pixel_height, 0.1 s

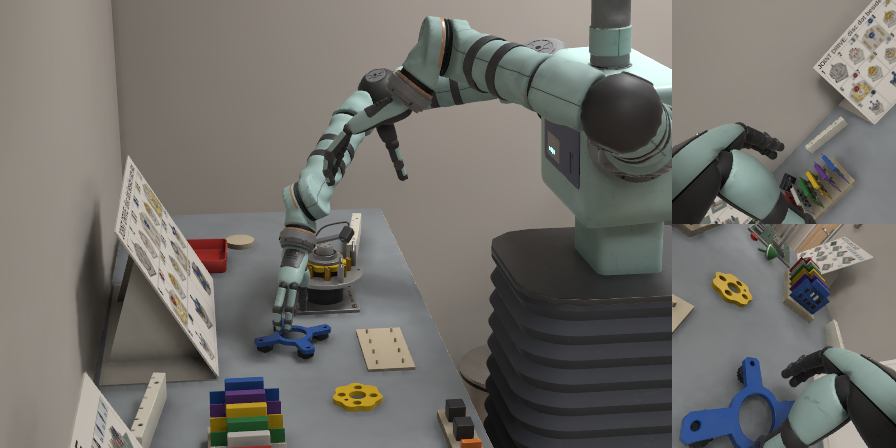R -70 802 1762, 0 100 0, -32 0 -95, 76, tips 12 -5 105, 18 84 105, 3 84 106. L 43 455 1464, 0 100 0, 99 0 11, 81, tips 13 10 103, 18 -89 104, 3 -90 105. Base. Camera 859, 0 34 94, 100 0 0

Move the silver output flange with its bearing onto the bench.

R295306069500500500482t500511500i500489500m501490500 L366174404500500500500
